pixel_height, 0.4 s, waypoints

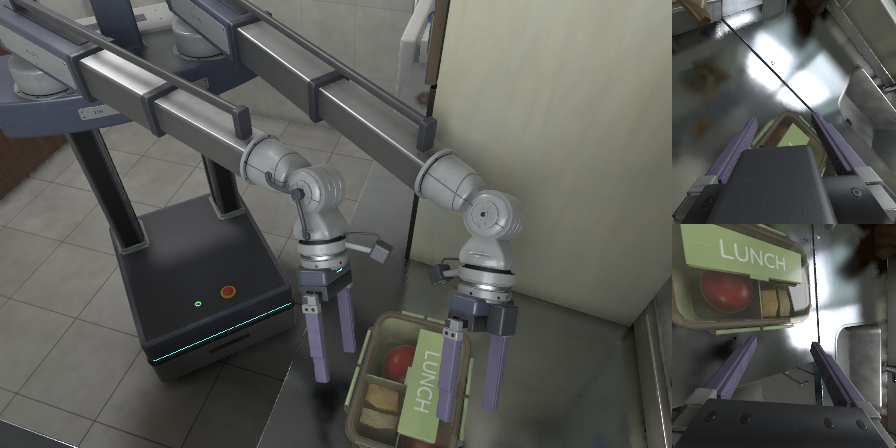R -3 628 340, 11 80 -59, -42 -50 -76, 80. L 163 603 260, -14 70 -71, -79 -51 -35, 80. Camera 731, 0 72 69, 100 1 0

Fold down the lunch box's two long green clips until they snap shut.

R335339152502500501500 L476387177502500500500
